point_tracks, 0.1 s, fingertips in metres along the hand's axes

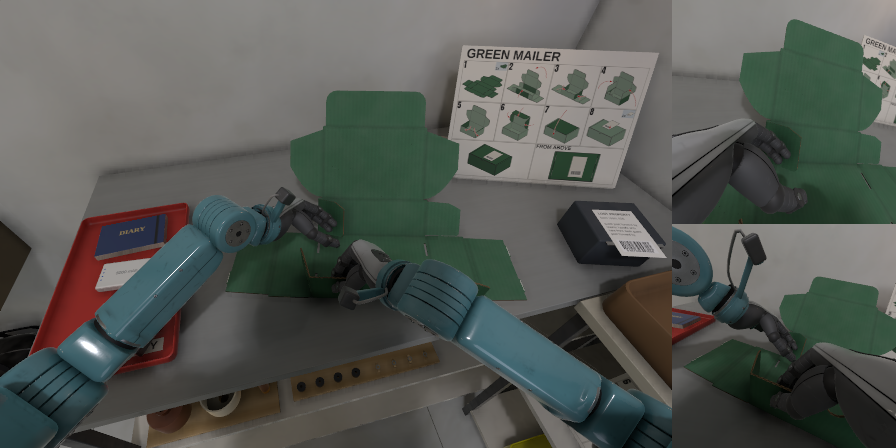R 3 101 545, -51 53 68, 3 -78 63, 0, tips 15 40 124, 21 51 124, 3 52 124. L -9 16 621, 80 43 41, 13 54 -83, 47, tips 15 -15 124, 21 -76 126, 4 -79 125. Base. Head 0 48. Camera 1350, 0 -67 -74
0: (378.8, 248.2, 0.464)
1: (336.6, 287.0, 0.539)
2: (336.9, 276.6, 0.551)
3 thumb: (0.015, 0.040, 0.124)
4 index: (0.021, 0.051, 0.124)
5 middle: (0.003, 0.052, 0.124)
10: (276.0, 203.2, 0.572)
11: (332.4, 241.4, 0.593)
12: (328.2, 222.1, 0.649)
13 thumb: (0.015, -0.015, 0.124)
14 index: (0.021, -0.076, 0.126)
15 middle: (0.004, -0.079, 0.125)
base: (0.000, 0.000, 0.000)
head: (0.002, 0.836)

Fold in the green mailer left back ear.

0: (377.4, 251.9, 0.472)
1: (336.7, 290.5, 0.547)
2: (337.0, 280.2, 0.559)
3 thumb: (0.018, 0.074, 0.106)
4 index: (0.019, 0.030, 0.113)
5 middle: (0.005, 0.040, 0.118)
10: (270.2, 201.8, 0.570)
11: (326.4, 240.4, 0.594)
12: (322.5, 220.3, 0.649)
14 index: (0.022, -0.077, 0.126)
